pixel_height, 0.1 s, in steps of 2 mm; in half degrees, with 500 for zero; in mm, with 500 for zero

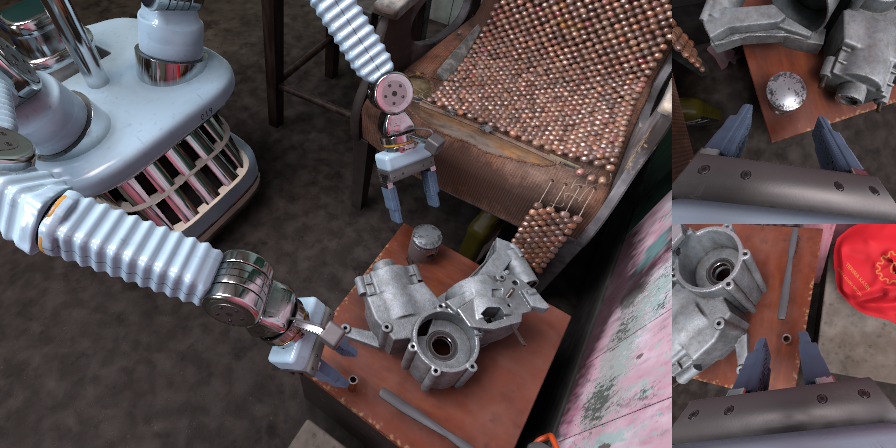R 12 647 202, 57 81 -16, -28 0 -96, 36. L 156 658 510, 27 82 -51, -89 0 -46, 75. Camera 997, 0 81 58, 100 0 0

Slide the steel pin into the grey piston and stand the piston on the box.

R350373161500500500500 L420226156500500500500
